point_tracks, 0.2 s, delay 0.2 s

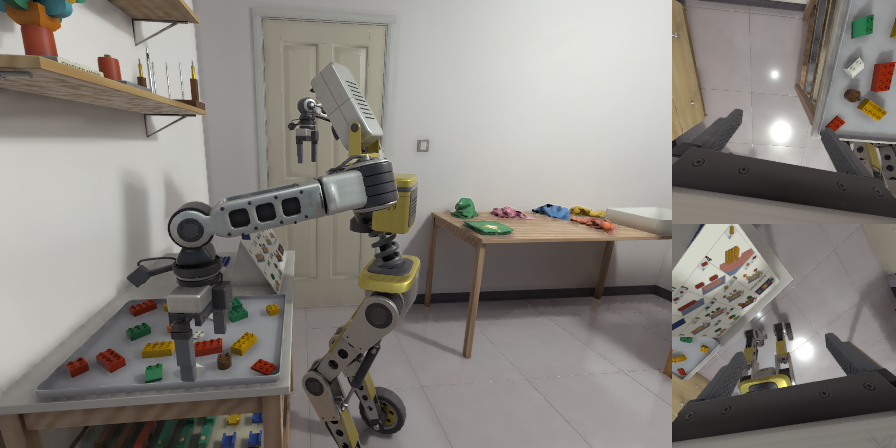R -117 -264 1323, -1 97 25, 37 -22 90, 110. L -213 203 530, -1 97 25, 3 -25 97, 110. Base. Camera 503, 1 -97 -25
0: (306.2, 128.3, 1.294)
1: (298.9, 159.5, 1.265)
2: (313.3, 158.0, 1.382)
10: (198.6, 278.6, 0.501)
11: (220.1, 324.5, 0.593)
12: (186.2, 373.9, 0.467)
base: (0.000, 0.000, 0.000)

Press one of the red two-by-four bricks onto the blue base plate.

0: (306.6, 128.2, 1.295)
1: (299.3, 159.4, 1.266)
2: (313.6, 158.0, 1.383)
10: (198.1, 278.0, 0.503)
11: (219.6, 323.8, 0.595)
12: (185.7, 372.8, 0.469)
base: (0.000, 0.000, -0.161)
